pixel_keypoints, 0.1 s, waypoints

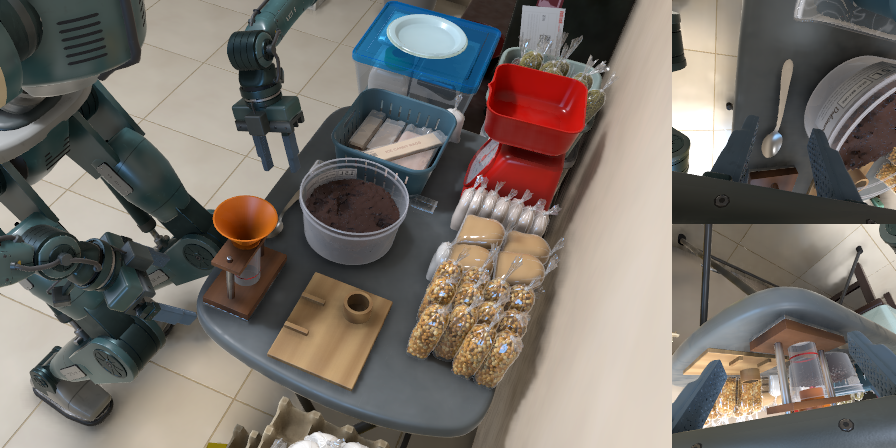R -244 95 1024, 56 29 78, -47 -66 58, 110. L -97 -107 1212, 19 83 53, 88 9 -46, 45. Base. Camera 897, 9 -69 -72

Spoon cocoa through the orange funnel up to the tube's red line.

R272565499353641499323548499 L431346519457437522436435514 B500500500
